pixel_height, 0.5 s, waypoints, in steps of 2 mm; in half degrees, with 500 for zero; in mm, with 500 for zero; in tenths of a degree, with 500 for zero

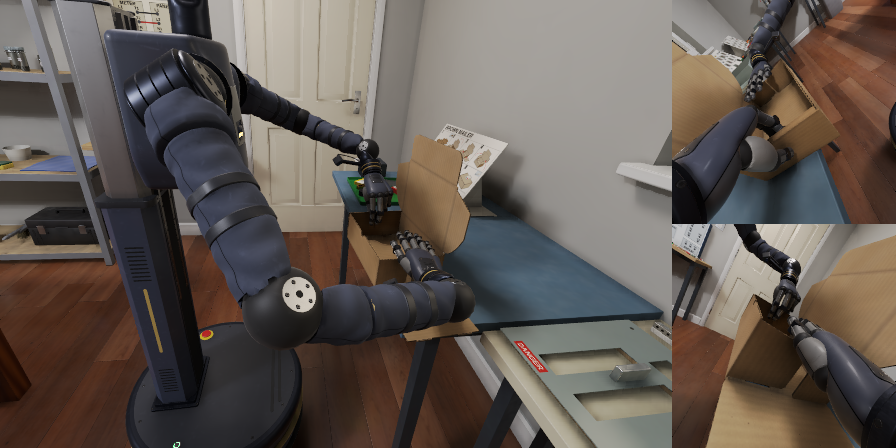R 184 430 618, -12 80 59, 3 -59 80, 28, tips 49 106 74, 27 143 97, 4 154 102, -18 145 97, -40 123 85. L 132 389 841, 6 98 -17, -21 18 96, 4, tips 16 -45 124, 23 -64 125, 6 -65 123, -10 -43 57, -22 -42 51. Base. Camera 1182, 3 44 90, 100 -6 0

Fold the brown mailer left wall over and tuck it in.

R400277371500500501501t501499501i499500500m501499501r500499500l500500498 L371217398500499503496t505463477i497518493m499515493r500500498l500500499 B500500500
